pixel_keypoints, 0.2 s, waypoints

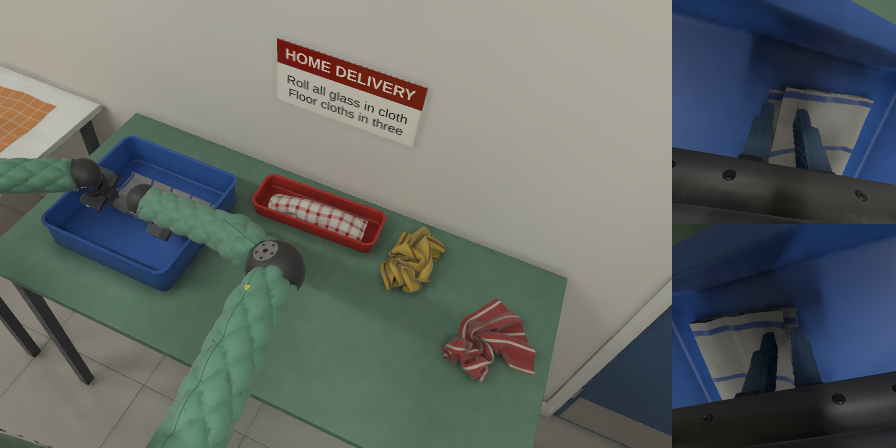R -435 19 1562, 21 36 91, -40 88 -26, 15. L -655 -71 1609, -4 26 96, 40 -88 26, 21. Camera 2140, 8 -62 -78

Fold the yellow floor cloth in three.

R324487496349500497342521495 L260446496279454497270475496
